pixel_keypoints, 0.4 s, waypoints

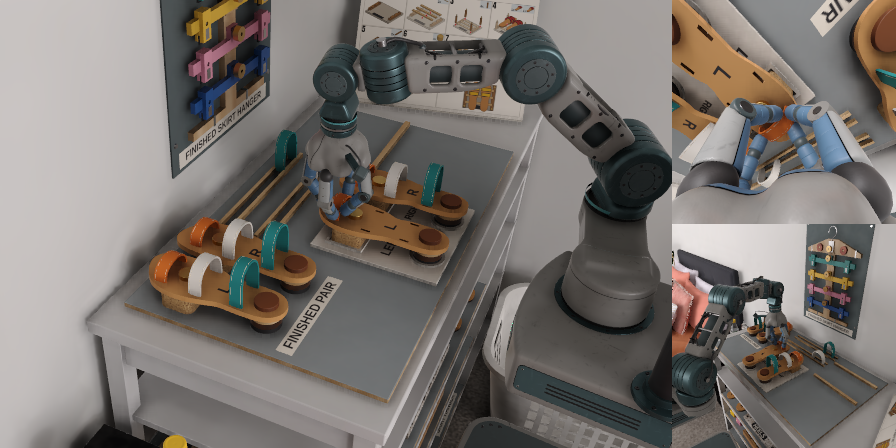R 1 -33 1395, -2 76 65, -91 -27 30, 15, tips 0 -16 156, 15 0 159, 0 18 157, -49 0 156. Base. Camera 876, 6 -81 -59

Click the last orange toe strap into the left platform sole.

R501396508505481508495477505t500523485i457500467m500463473r542500484 B500500500
